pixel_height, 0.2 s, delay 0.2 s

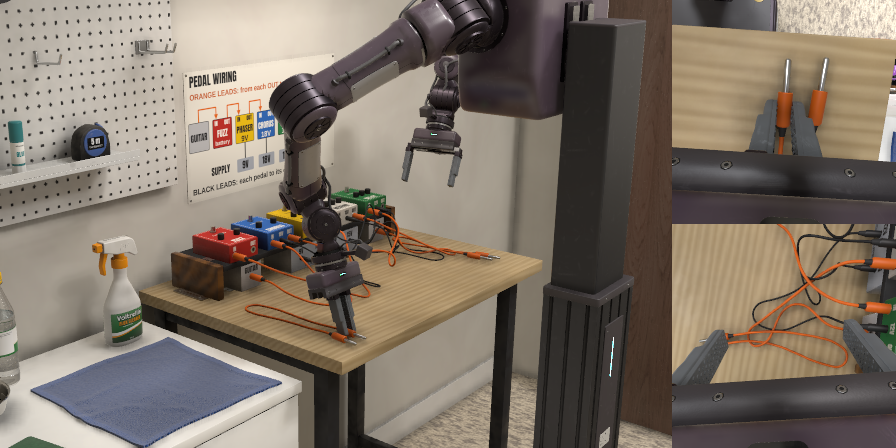R 228 558 2281, -22 88 -42, -88 0 47, 110. L 24 725 1741, 24 95 -21, -66 0 -75, 13. Base. Camera 741, 0 28 96, 100 -1 0

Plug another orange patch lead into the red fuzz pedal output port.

R427178183 L341313039500479500488 B500500500
